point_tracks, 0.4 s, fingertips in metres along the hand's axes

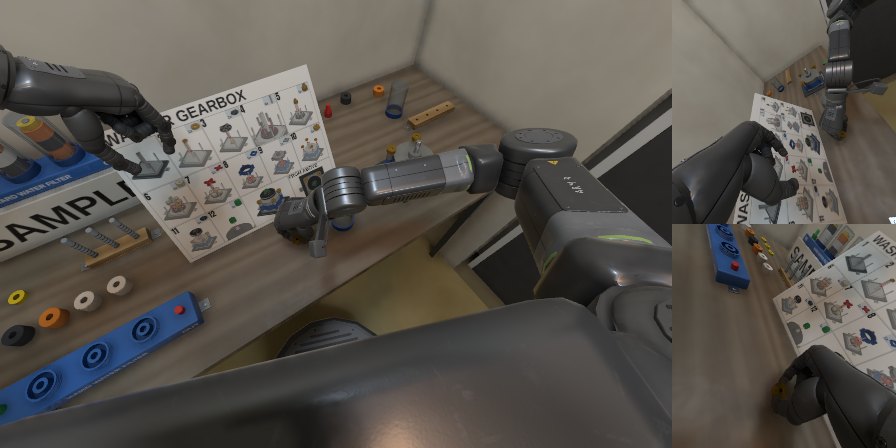R -93 34 602, -1 50 87, -97 -21 11, 10, tips 15 29 124, 15 63 126, 6 44 66, -10 41 59, -22 41 54. L -263 -96 356, 0 49 87, -67 65 -37, 21, tips 15 -21 125, 15 -72 126, 6 -43 74, -10 -40 66, -21 -39 60. Base. Head -12 59. Camera 566, 1 -49 -87
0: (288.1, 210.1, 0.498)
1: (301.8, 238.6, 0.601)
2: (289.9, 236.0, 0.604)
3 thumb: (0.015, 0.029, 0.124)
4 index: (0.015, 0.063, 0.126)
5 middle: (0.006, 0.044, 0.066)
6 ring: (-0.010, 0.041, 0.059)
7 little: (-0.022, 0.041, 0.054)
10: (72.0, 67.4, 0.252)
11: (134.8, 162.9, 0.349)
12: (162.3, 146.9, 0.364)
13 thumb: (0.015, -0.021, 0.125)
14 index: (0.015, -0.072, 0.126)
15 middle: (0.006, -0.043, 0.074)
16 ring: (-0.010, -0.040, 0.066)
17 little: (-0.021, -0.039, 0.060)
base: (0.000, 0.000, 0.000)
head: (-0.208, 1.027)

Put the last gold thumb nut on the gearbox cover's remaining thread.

0: (300.9, 176.3, 0.438)
1: (311.8, 213.5, 0.542)
2: (302.7, 212.1, 0.543)
3 thumb: (0.015, 0.035, 0.123)
4 index: (0.016, 0.057, 0.124)
6 ring: (-0.011, 0.041, 0.059)
7 little: (-0.021, 0.040, 0.054)
10: (71.9, 67.4, 0.252)
11: (134.7, 162.9, 0.349)
12: (162.2, 146.9, 0.364)
